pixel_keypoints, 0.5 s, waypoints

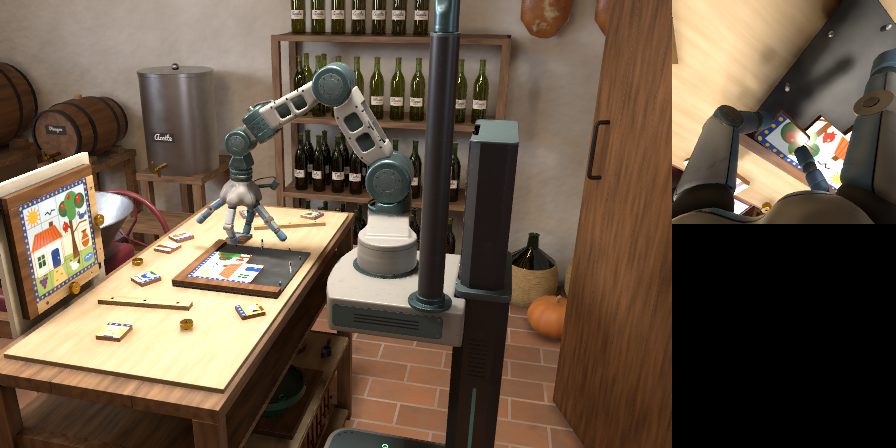R -261 28 1684, -7 92 37, -35 33 -88, 49, tips 0 -34 157, 127 0 136, 0 34 157, -125 0 137. Base. Camera 1510, 0 -94 -35

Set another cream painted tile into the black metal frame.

R410450510413506506405517512t500512496i500500500m500477491r499500499 B500500500
